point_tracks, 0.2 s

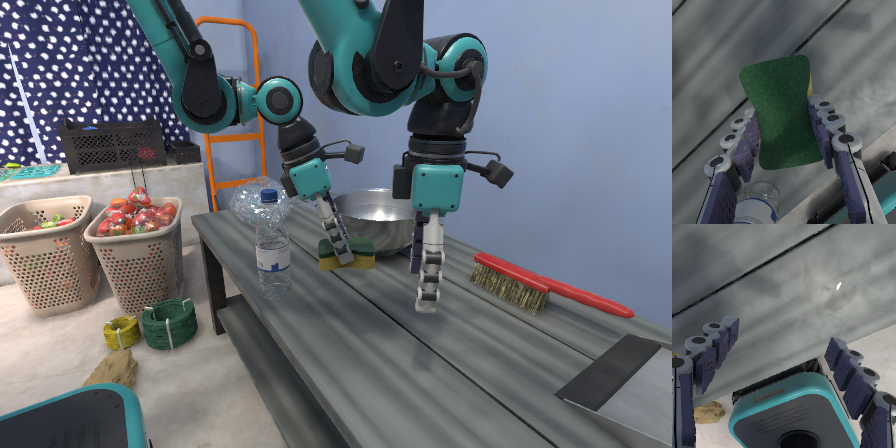R 114 76 466, 0 93 36, -12 36 -93, 84. L 12 36 612, 38 85 36, 2 38 -93, 44. Camera 398, 0 -93 -36
0: (430.6, 193.2, 0.422)
1: (417.5, 262.3, 0.514)
2: (425.8, 302.9, 0.418)
10: (314.3, 182.1, 0.570)
11: (342.8, 252.2, 0.583)
12: (341.3, 236.3, 0.642)

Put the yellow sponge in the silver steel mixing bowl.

0: (430.6, 193.2, 0.423)
1: (417.5, 262.3, 0.514)
2: (425.9, 302.9, 0.418)
10: (319.6, 156.3, 0.600)
11: (351.0, 220.8, 0.620)
12: (344.9, 208.6, 0.677)
